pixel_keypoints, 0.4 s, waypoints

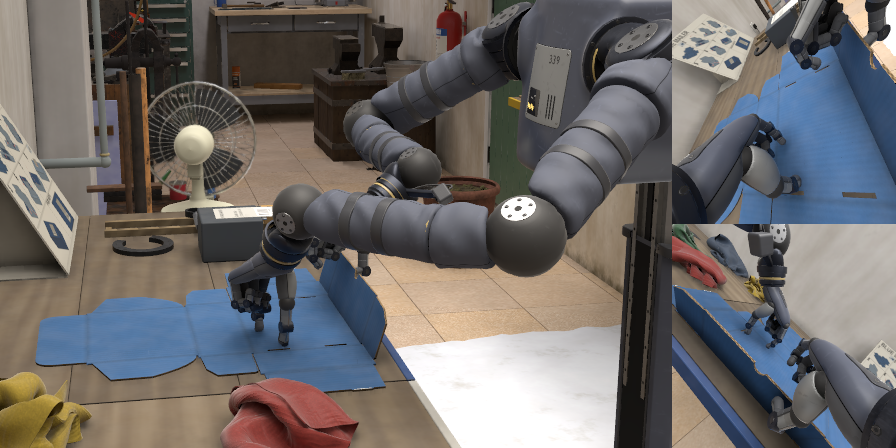R -5 78 1708, -32 95 4, -79 -24 -57, 33, tips 17 13 108, 16 79 108, 6 44 74, -10 40 66, -22 39 60. L -93 150 1597, 0 97 24, 56 20 -80, 34, tips 15 -12 125, 15 -79 125, 6 -44 69, -10 -41 62, -22 -40 56. Base. Camera 1372, 0 -97 -24

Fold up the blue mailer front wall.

R477470489474587494448583495t498504498i500500501m500500500r500500500l500500500 L434554502449685497424665505t500508500i500489500m500500503r500500502l501500502 B500500500
